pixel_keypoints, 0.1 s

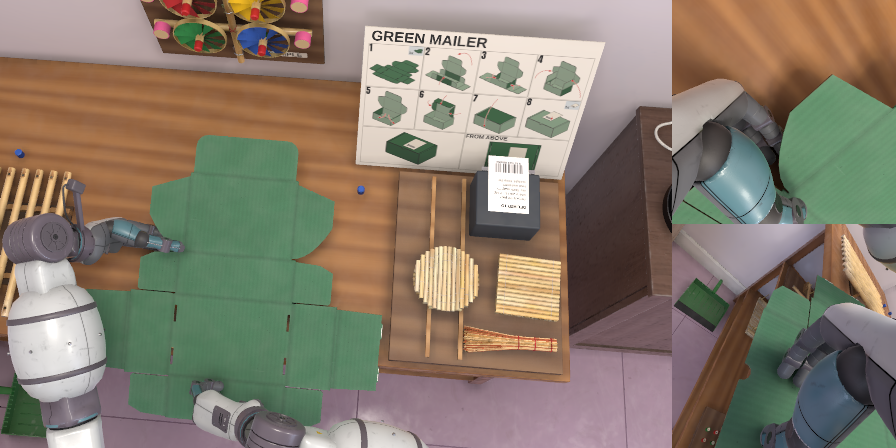R -187 326 1245, 11 0 99, -97 -24 10, 55, tips 21 20 153, 30 95 154, 6 96 154. L -311 37 1278, 92 19 34, 32 10 -94, 50, tips 22 -23 153, 30 -93 155, 6 -93 154. Base. Camera 2100, 0 -32 -95

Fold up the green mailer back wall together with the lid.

R380790499419770499378753499t500501500i501500501m500500500 L290511499356533501352526497t500500500i500500500m500500500 B500500500
